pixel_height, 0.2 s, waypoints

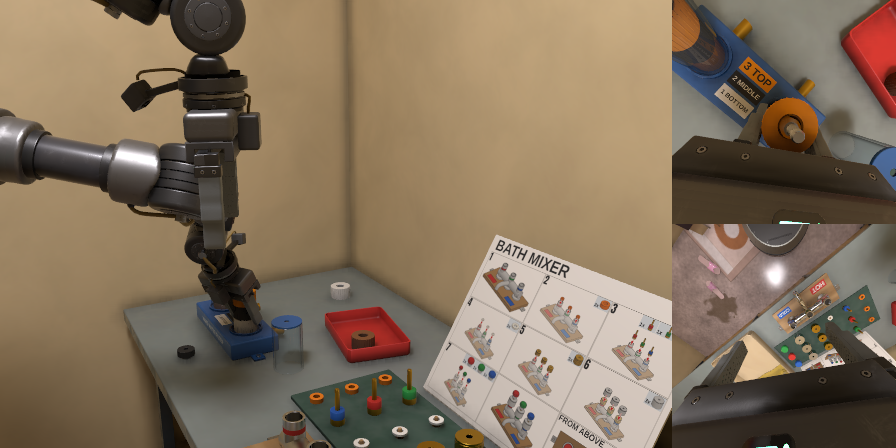R -126 196 716, 0 100 0, -3 0 100, 110. L -194 556 1303, 25 89 38, 83 0 -56, 45. Base. Camera 623, -1 27 96, 100 2 0

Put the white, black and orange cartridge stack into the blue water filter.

R222220426 L245312072499499499515 B500500500
